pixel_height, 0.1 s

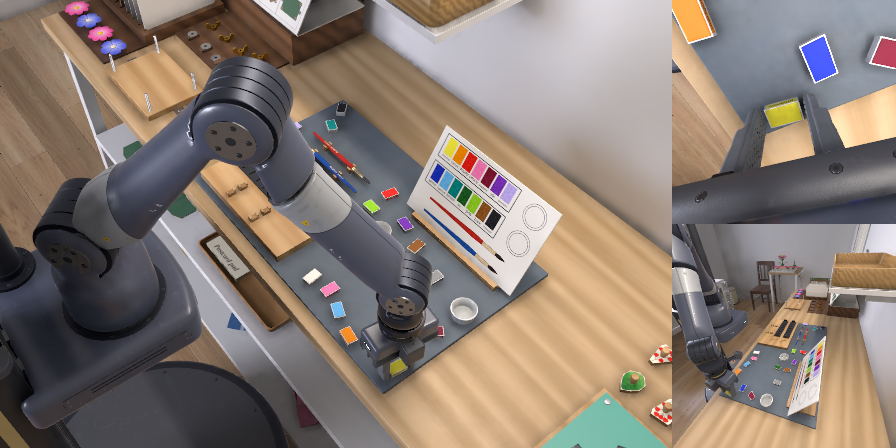R 83 1032 578, 0 100 0, 87 0 49, 37. Base. Camera 1056, -1 76 65, 100 1 0

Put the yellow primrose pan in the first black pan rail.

R396364025500499500489 B500500500
